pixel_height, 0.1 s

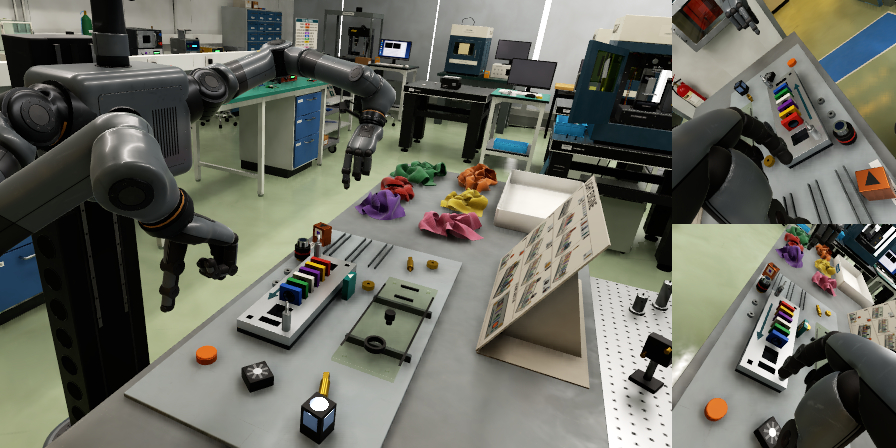R -167 361 573, -2 100 0, 57 1 82, 61, tips 17 -8 123, 28 95 125, 6 44 75, -13 40 67. L 72 356 1092, 0 100 0, 28 0 96, 35, tips 17 -11 123, 27 -81 125, 6 -44 75, -13 -40 66. Base. Camera 545, 3 40 92, 100 -7 0

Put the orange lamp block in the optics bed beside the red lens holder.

R214276179502514502487t500511500i499490500m500500500r500500500 L353179189500500500499t500500500i500500500m500500499r500499499 B500500500
